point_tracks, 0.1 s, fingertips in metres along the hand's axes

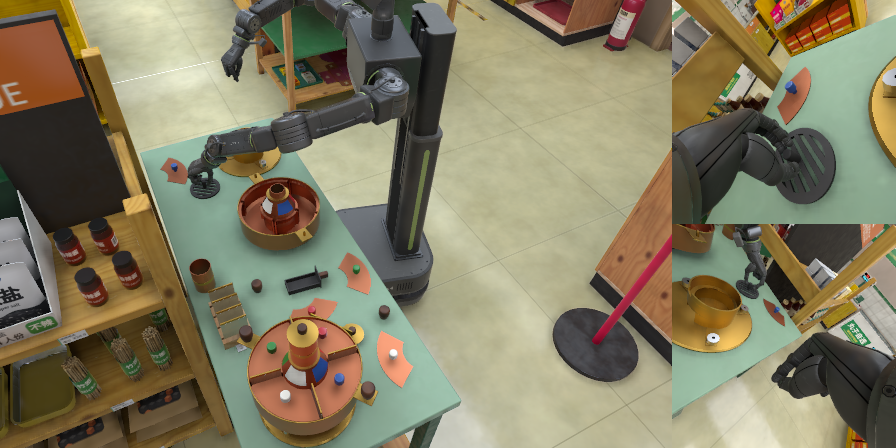R -363 -528 1836, -1 67 74, -68 54 -50, 0, tips 8 39 102, 18 38 104, 5 37 58, -8 34 51, -18 33 46. L -437 -140 1667, -1 67 74, 98 15 -12, 21, tips 12 -23 104, 20 -56 105, 5 -55 105, -8 -34 55, -18 -33 50. Base. Camera 1170, 1 -68 -74
0: (230.3, 47.0, 1.748)
1: (237.1, 76.6, 1.841)
2: (232.9, 78.8, 1.831)
3 thumb: (0.008, 0.039, 0.102)
4 index: (0.018, 0.038, 0.104)
5 middle: (0.005, 0.037, 0.058)
6 ring: (-0.008, 0.034, 0.051)
7 little: (-0.018, 0.033, 0.046)
10: (195.4, 152.4, 1.579)
11: (208.3, 181.6, 1.665)
12: (196.6, 179.9, 1.670)
13 thumb: (0.012, -0.023, 0.104)
14 index: (0.020, -0.056, 0.105)
15 middle: (0.005, -0.055, 0.105)
16 ring: (-0.008, -0.034, 0.055)
17 little: (-0.018, -0.033, 0.050)
base: (0.000, 0.000, 0.000)

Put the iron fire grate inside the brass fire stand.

3 thumb: (0.010, 0.039, 0.102)
4 index: (0.018, 0.039, 0.104)
6 ring: (-0.008, 0.034, 0.052)
7 little: (-0.018, 0.033, 0.047)
10: (195.3, 152.5, 1.579)
11: (207.2, 181.5, 1.666)
12: (197.6, 180.1, 1.670)
13 thumb: (0.012, -0.026, 0.104)
14 index: (0.020, -0.052, 0.105)
15 middle: (0.005, -0.050, 0.105)
17 little: (-0.018, -0.033, 0.049)
